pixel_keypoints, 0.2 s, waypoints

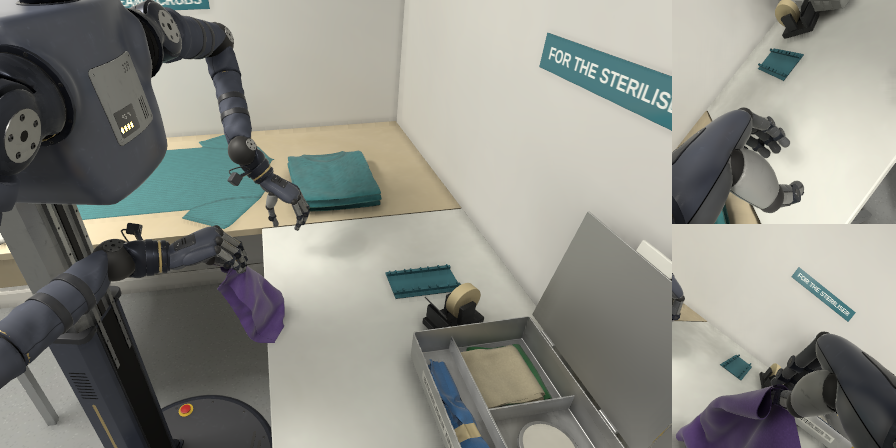R -195 73 887, 63 48 62, 68 -71 -15, 0, tips 15 36 126, 21 51 126, 4 50 127, -12 47 122, -27 49 110. L -131 -1 1184, 1 83 56, -98 -11 19, 45, tips 15 -17 124, 21 -77 125, 4 -76 125, -12 -77 121, -28 -80 109. Base. Camera 1611, -1 -83 -56

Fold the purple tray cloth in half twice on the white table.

R352523514399569511405560511t501513496i499492498m500495498 L447439500440496499461500501t500499500i500500500m500500500r500500500l500500500 B500500500
